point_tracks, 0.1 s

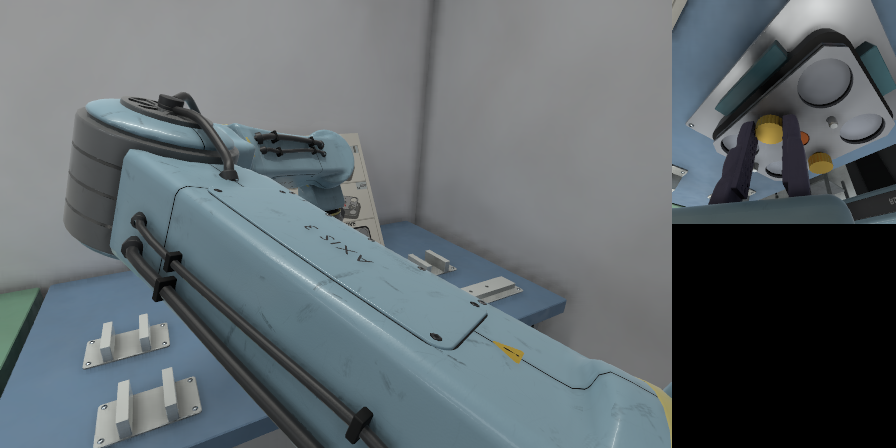R -26 88 626, -2 94 34, 100 4 -6, 24. Base. Camera 361, 1 -94 -34
0: (320.2, 207.5, 0.586)
1: (307.4, 273.8, 0.627)
2: (332.7, 274.9, 0.625)
base: (0.000, 0.000, 0.000)

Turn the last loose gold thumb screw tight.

0: (319.3, 210.0, 0.586)
1: (303.0, 275.4, 0.630)
2: (336.2, 278.4, 0.621)
